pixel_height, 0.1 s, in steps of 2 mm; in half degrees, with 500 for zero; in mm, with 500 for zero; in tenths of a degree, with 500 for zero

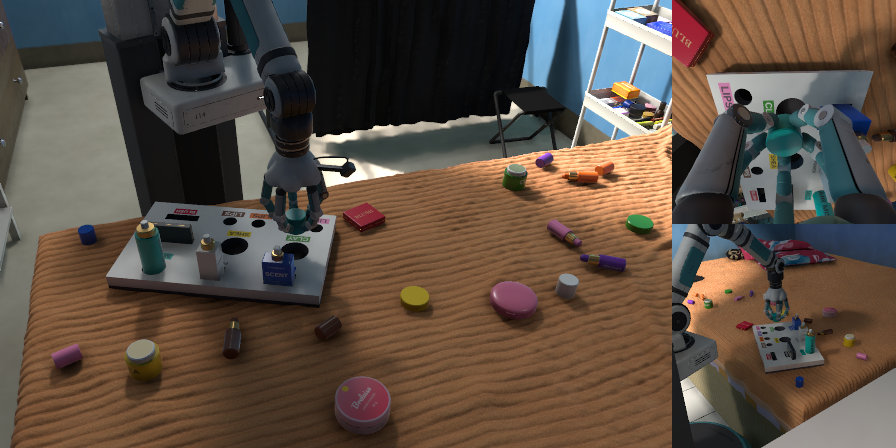R -72 652 906, 0 100 0, -88 0 -47, 33, tips 0 -24 145, 24 -8 145, 15 21 146, -14 20 145, -24 -8 146. Base. Camera 1398, 0 59 81, 100 -1 0

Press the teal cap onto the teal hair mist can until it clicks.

R295218373500500500485t500512495i482509490m489482490r509485492l520507489 B491463500
